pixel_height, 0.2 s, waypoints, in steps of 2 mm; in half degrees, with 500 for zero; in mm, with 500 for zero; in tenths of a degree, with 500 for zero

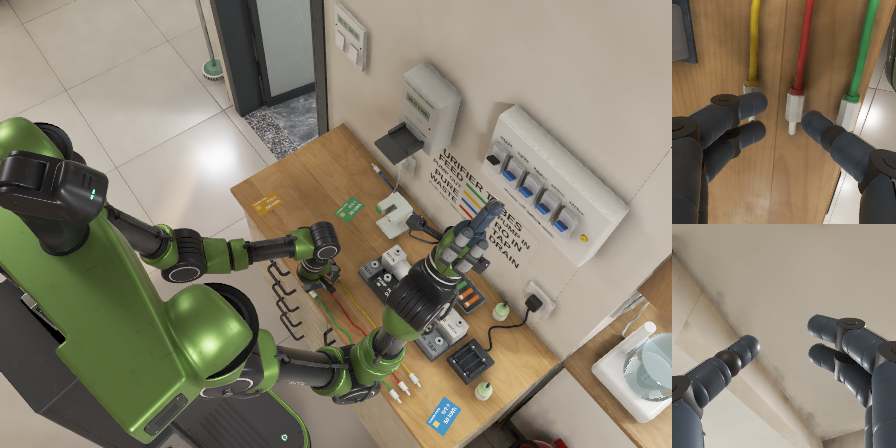R 177 698 384, 9 -97 -20, -60 11 -79, 34, tips 0 -26 145, 12 25 147, -12 25 147. L -54 1610 715, 23 96 17, -78 29 -55, 24, tips 0 21 146, 12 -20 147, -12 -20 147. Base. Camera 2511, -1 87 49, 100 1 0

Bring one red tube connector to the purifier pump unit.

R482225906500500500499t500500500i500500500m500500500 L324281446486500518501t500500500i500500500m500500500 B500500500
